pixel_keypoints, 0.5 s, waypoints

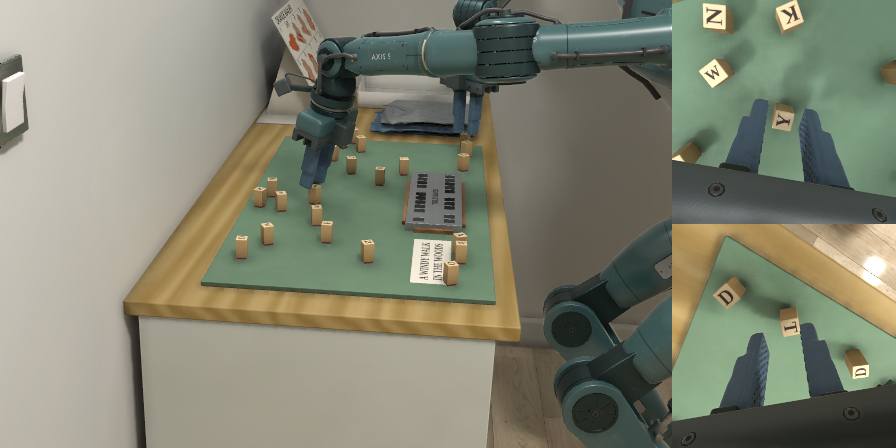R 245 -185 1847, -2 93 36, 60 30 -74, 27. L -37 -76 1594, -22 85 47, 55 -29 78, 27. Base. Camera 562, 2 -93 -36

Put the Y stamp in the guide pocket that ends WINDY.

R632259500 L492344504482440500471448507 B500500500
